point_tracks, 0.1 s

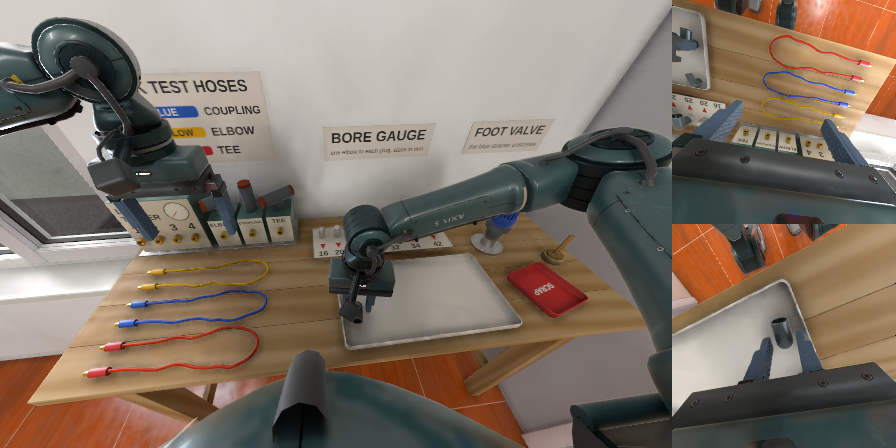R 45 167 464, 1 75 66, -100 -4 6, 33. L -224 6 346, 0 75 66, -99 7 -8, 110. Base. Camera 480, 0 -75 -66
0: (360.7, 267.9, 0.384)
1: (369.6, 304.4, 0.462)
2: (343.9, 302.7, 0.465)
10: (146.6, 152.6, 0.267)
11: (145.0, 230.2, 0.341)
12: (233.0, 224.2, 0.351)
base: (0.000, 0.000, 0.000)

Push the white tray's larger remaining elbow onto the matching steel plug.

0: (360.1, 273.6, 0.395)
1: (368.9, 308.3, 0.473)
2: (343.7, 306.6, 0.476)
10: (146.6, 152.5, 0.267)
11: (145.0, 230.2, 0.341)
12: (233.1, 224.2, 0.351)
